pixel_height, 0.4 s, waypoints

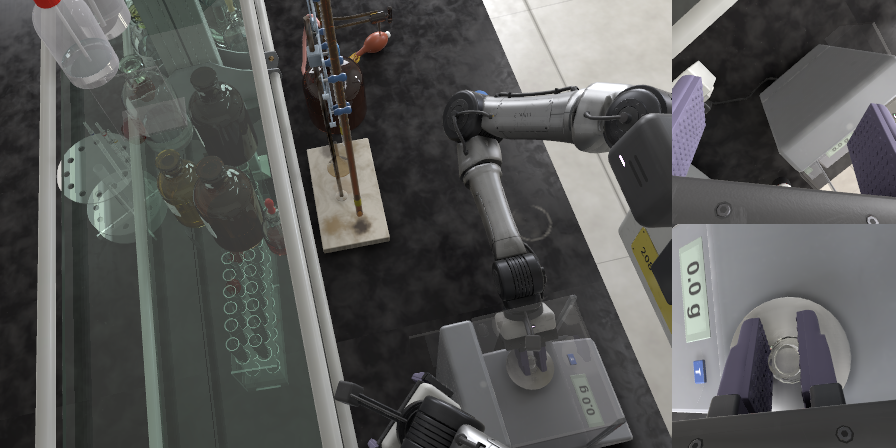R 227 1240 345, 15 69 -71, -98 0 -21, 19. L -7 917 187, -23 92 33, 60 -13 79, 94. Camera 1372, -10 88 46, 99 11 0

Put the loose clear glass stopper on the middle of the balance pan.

R531362133500500500525 L404416456
